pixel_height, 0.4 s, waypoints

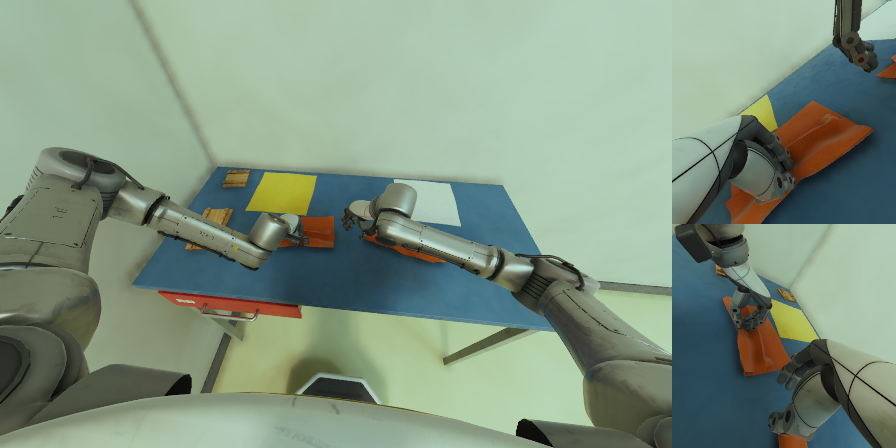R 63 581 451, 0 100 1, -67 -1 74, 40, tips 14 23 134, 25 79 135, 7 79 136, -11 79 131. L -136 639 462, 1 100 5, -10 5 -99, 2, tips 18 -43 132, 24 -61 134, 6 -62 134, -11 -61 131. Base. Head 6 50. Camera 795, 0 77 64, 100 0 0

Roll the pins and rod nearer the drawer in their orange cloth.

R354230215500500500501t500501500i500499500m500499500r500500500 L297234156t499501501i500500501m500501500r500502500 B500500500 E500500
